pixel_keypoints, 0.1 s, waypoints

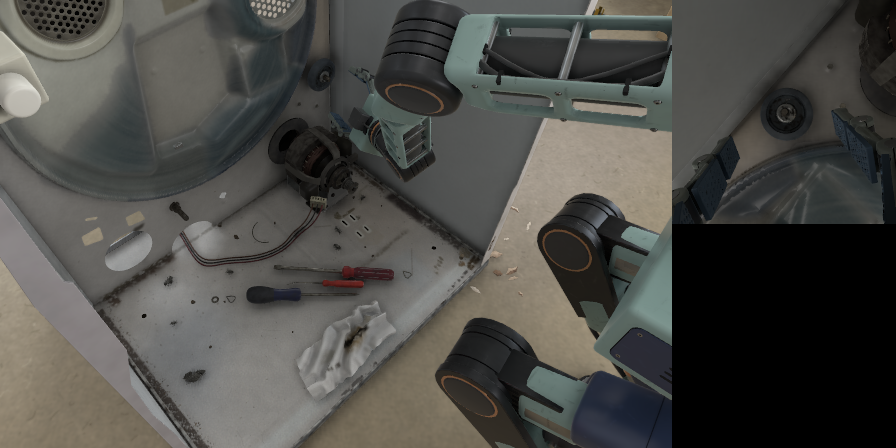R 22 -270 1079, -37 -56 74, -41 82 41, 93. Camera 1020, 0 -61 -79

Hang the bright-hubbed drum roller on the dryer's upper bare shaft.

done
